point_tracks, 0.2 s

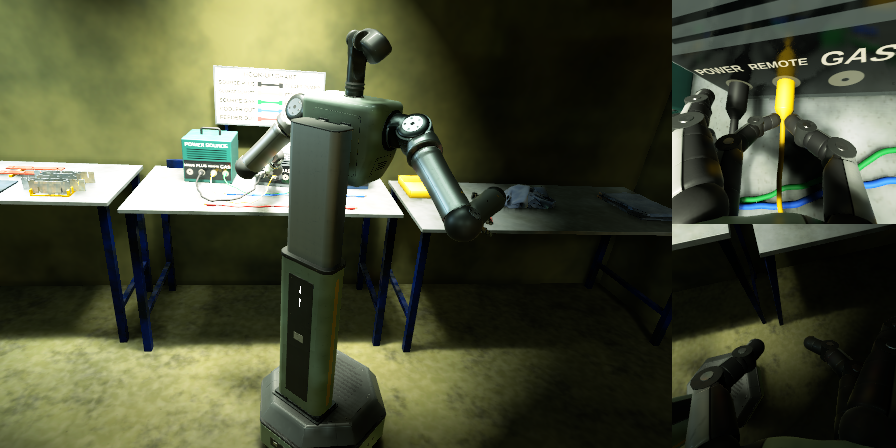R 497 13 1683, 0 33 94, 100 8 -3, 43, tips 0 -31 144, 23 101 131, 0 30 146, -23 100 131. L -342 -247 2327, -23 36 90, 93 36 9, 3, tips 0 10 144, 23 -79 145, 0 -11 146, -23 -87 142. Base. Camera 1669, 7 -91 -41
0: (472.3, 215.7, 1.570)
1: (455.0, 225.7, 1.684)
2: (471.3, 227.0, 1.682)
3: (0.000, -0.031, 0.144)
4: (0.023, 0.101, 0.131)
5: (0.000, 0.030, 0.146)
6: (-0.023, 0.100, 0.131)
10: (273.4, 166.2, 2.219)
11: (273.2, 177.7, 2.328)
12: (269.2, 176.1, 2.326)
13: (0.000, 0.010, 0.144)
14: (0.023, -0.079, 0.145)
15: (0.000, -0.011, 0.146)
16: (-0.023, -0.087, 0.142)
base: (0.000, 0.000, 0.000)

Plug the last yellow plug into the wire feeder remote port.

0: (472.4, 215.8, 1.570)
1: (455.0, 225.8, 1.684)
2: (471.4, 227.1, 1.682)
4: (0.023, 0.103, 0.128)
6: (-0.023, 0.103, 0.128)
10: (273.6, 166.1, 2.219)
11: (273.2, 177.6, 2.329)
12: (269.7, 176.2, 2.327)
13: (0.000, -0.004, 0.136)
14: (0.023, -0.086, 0.141)
15: (0.000, 0.013, 0.131)
16: (-0.023, -0.091, 0.139)
